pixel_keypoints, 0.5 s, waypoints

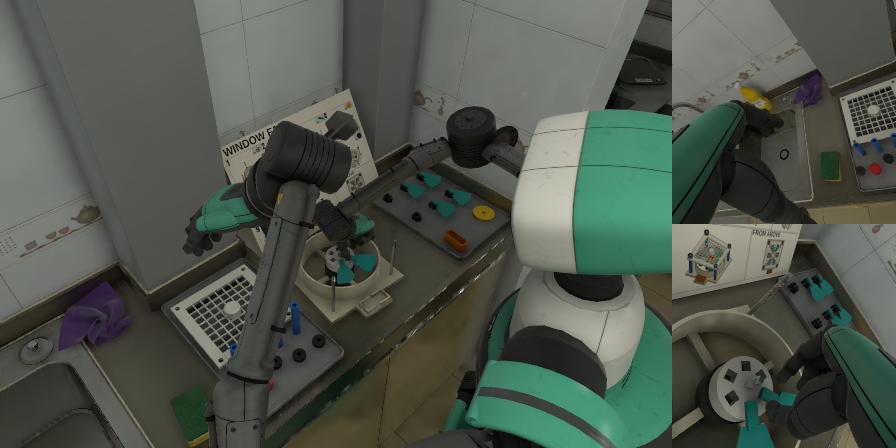R 34 60 1182, 10 72 69, 39 -67 63, 10, tips 15 29 124, 15 65 126, 6 43 74, -10 40 66, -21 39 59. L -111 37 648, 0 73 69, 87 34 -36, 96, tips 15 12 123, 21 -106 124, 4 -106 125, -13 -107 122, -28 -104 102. Base. Camera 1719, 1 -73 -69

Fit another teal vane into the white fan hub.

R517419538516486534523472536t500499500i499501500m500500500r500500500l500500500 L400431500 B500500500
